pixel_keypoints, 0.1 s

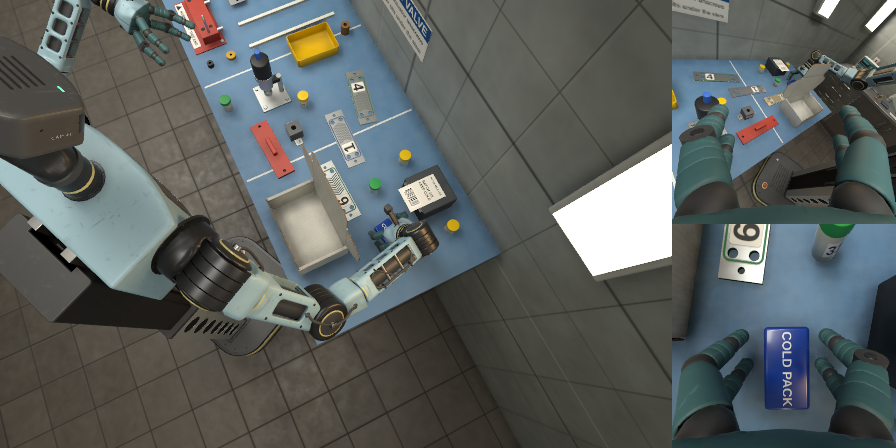R 149 18 1191, -25 -8 97, 82 -56 16, 73, tips 19 -44 131, 19 44 132, -19 44 132, -19 -44 132. L -380 -430 966, 82 50 29, -20 72 -66, 112, tips 19 66 131, 19 -66 131, -19 -66 131, -19 66 131. Base. Camera 1180, 0 -28 -96

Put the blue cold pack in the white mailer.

R565513506538519506560494505t500503500i500494500m500494500r500506500 L291179500326247500352211500 B500500500
